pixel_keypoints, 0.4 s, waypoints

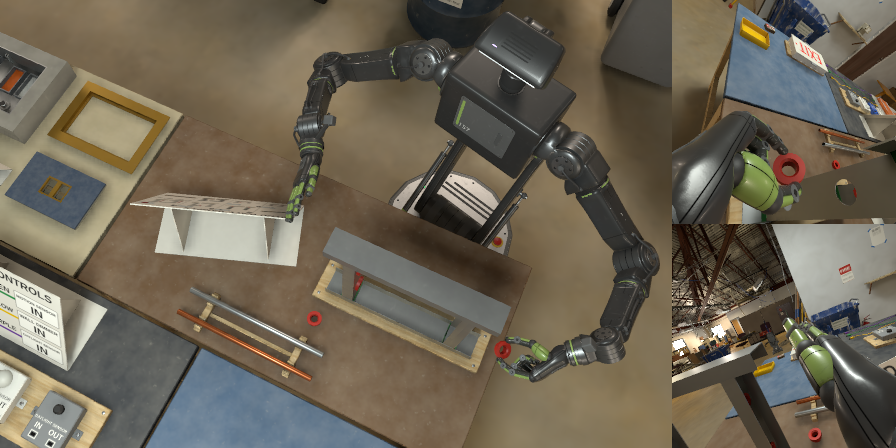R -22 -47 1519, 55 84 1, -68 45 -57, 30, tips 56 104 74, 27 144 97, 4 154 102, -17 145 97, -39 121 88. L 403 302 1451, -81 -32 49, 39 -92 6, 23, tips 14 -20 124, 15 -71 125, 6 -45 62, -10 -43 56, -22 -42 51. Base. Camera 1710, 0 -37 -93

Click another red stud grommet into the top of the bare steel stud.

R469457478501513451485524462t500500500r500500500l499502497 L716691534670655502665671507t501488498i501512497m500500500r500501500l501500500 B500500500
